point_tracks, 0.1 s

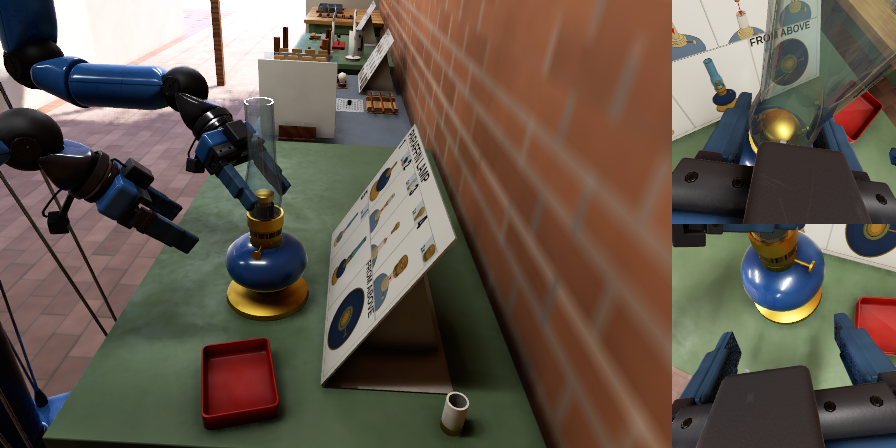R -239 2 715, 59 46 66, 47 46 -75, 94. L -112 -50 753, 62 77 -13, -62 38 -69, 60. Base. Camera 1350, 4 -86 -50
0: (104.8, 183.2, 0.636)
1: (169.2, 207.9, 0.758)
2: (186.1, 242.8, 0.673)
10: (220.5, 135.3, 0.769)
11: (246.0, 200.2, 0.725)
12: (282.3, 183.5, 0.781)
base: (0.000, 0.000, 0.000)

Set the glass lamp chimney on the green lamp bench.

0: (104.5, 183.3, 0.636)
1: (169.0, 207.9, 0.758)
2: (185.9, 242.9, 0.672)
10: (219.8, 131.3, 0.765)
11: (247.3, 195.5, 0.724)
12: (280.1, 180.8, 0.774)
